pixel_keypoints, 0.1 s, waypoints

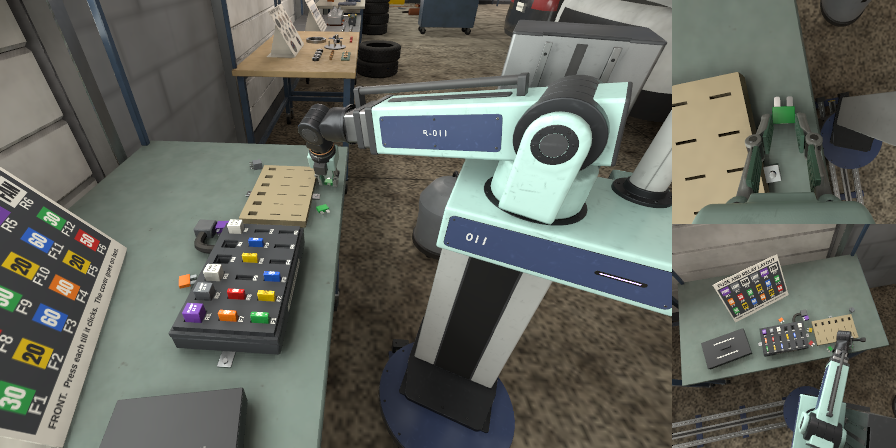R -22 -127 1000, 10 46 88, 97 14 -18, 28. Base. Camera 537, 0 -79 -62

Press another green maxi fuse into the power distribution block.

R485386485485425486498428487 B501500500
